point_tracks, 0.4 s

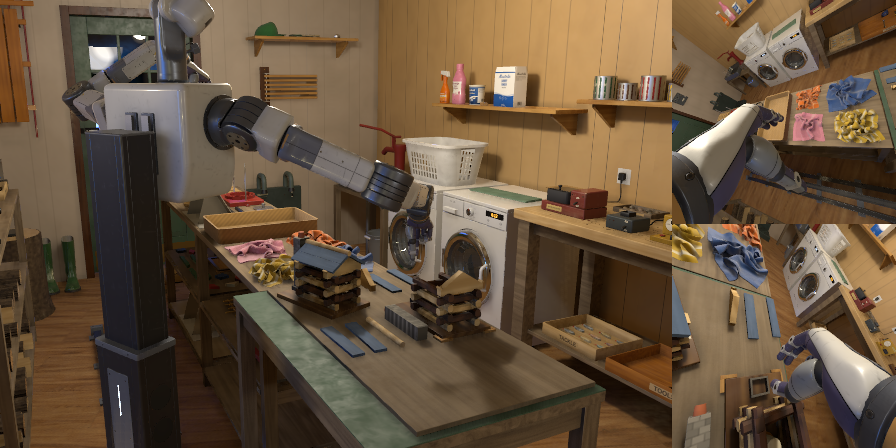R 229 87 1805, 1 97 24, 16 -24 96, 31, tips 15 24 125, 23 70 125, 6 70 126, -10 40 66, -21 39 59. L -453 -405 2029, 0 97 23, -58 19 -79, 96, tips 15 12 123, 21 -106 124, 4 -106 125, -13 -107 122, -28 -104 102. Base. Camera 685, 0 -97 -23
0: (413.1, 212.9, 1.776)
1: (411.9, 254.8, 1.780)
2: (412.5, 249.9, 1.830)
3: (0.015, 0.024, 0.125)
4: (0.023, 0.070, 0.125)
5: (0.006, 0.070, 0.126)
6: (-0.010, 0.040, 0.066)
7: (-0.021, 0.039, 0.059)
10: (197.4, 64.7, 2.001)
11: (186.0, 102.4, 1.983)
12: (212.2, 101.3, 2.075)
13: (0.015, 0.012, 0.123)
14: (0.021, -0.106, 0.124)
15: (0.004, -0.106, 0.125)
16: (-0.013, -0.107, 0.122)
17: (-0.028, -0.104, 0.102)
base: (0.000, 0.000, 0.000)

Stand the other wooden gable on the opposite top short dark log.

0: (396.7, 215.2, 1.842)
1: (393.1, 255.3, 1.849)
2: (399.3, 250.9, 1.893)
10: (197.4, 64.6, 2.001)
11: (186.1, 102.3, 1.982)
12: (212.3, 101.2, 2.075)
